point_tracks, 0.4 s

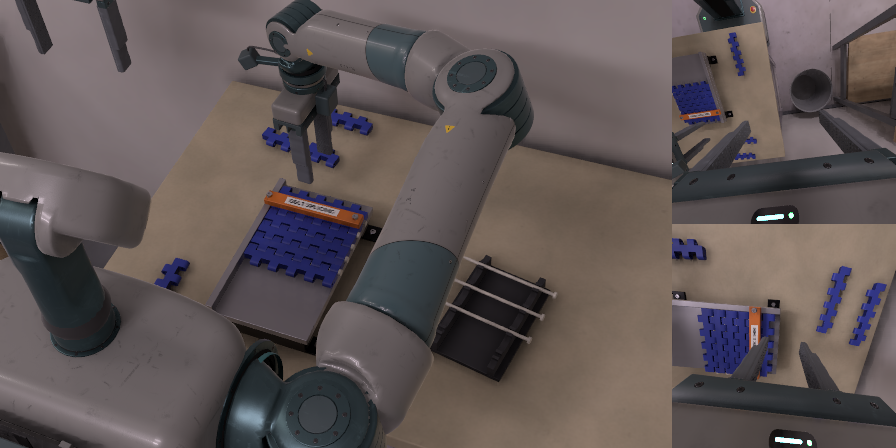R -33 -101 1540, 8 66 75, 44 -70 56, 58. L -377 -256 1437, 8 64 76, -92 -25 30, 128. Base. Camera 1215, -8 -64 -76
0: (306.7, 103.5, 1.450)
1: (302.9, 176.3, 1.518)
2: (324.9, 143.9, 1.562)
10: (58.0, -15.8, 1.345)
11: (40.4, 41.7, 1.459)
12: (124.5, 60.9, 1.415)
base: (0.000, 0.000, 0.000)

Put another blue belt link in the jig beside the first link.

0: (286.6, 64.1, 1.524)
1: (283.2, 134.2, 1.595)
2: (306.3, 104.4, 1.637)
10: (58.0, -15.8, 1.346)
11: (40.4, 41.7, 1.460)
12: (124.4, 60.9, 1.415)
base: (0.000, 0.000, 0.001)
